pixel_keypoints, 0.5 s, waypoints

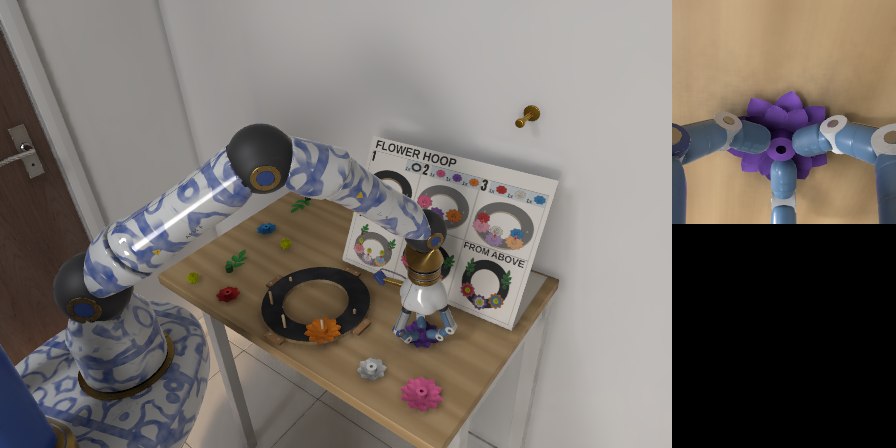R 172 218 1043, 8 82 56, 86 -34 38, 17, tips 0 -19 132, 13 8 132, -14 8 132. Base. Camera 777, -8 -83 -56

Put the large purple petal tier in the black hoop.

R586596501581667504589661498t500514491i481489484m518490486 B500500500
